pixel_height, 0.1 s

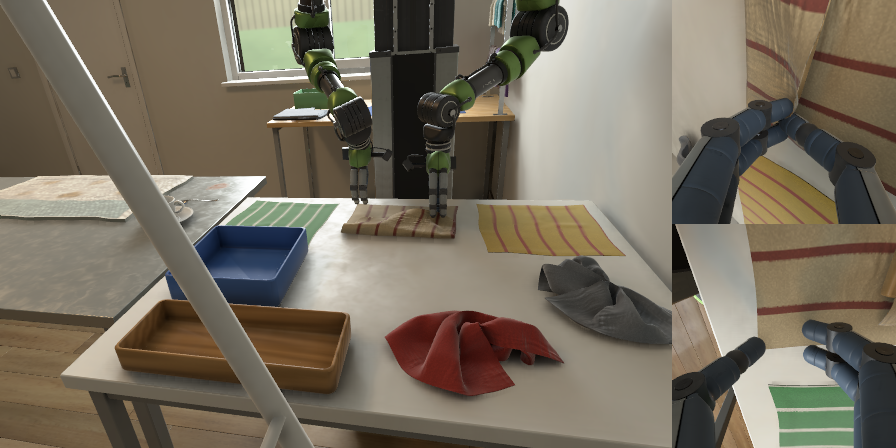R 41 414 1066, 0 100 0, -22 0 -97, 30, tips 0 -24 145, 12 23 147, -12 23 146. L 213 410 921, -11 81 -58, 19 59 78, 0, tips 0 5 145, 12 -1 147, -12 -2 147. Base. Camera 451, -3 42 91, 100 7 0

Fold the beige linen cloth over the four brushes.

R361194037500500500501t500500500i500500500m500500500 L437211036494501502500t500475484i500521488m500520489 B500500500
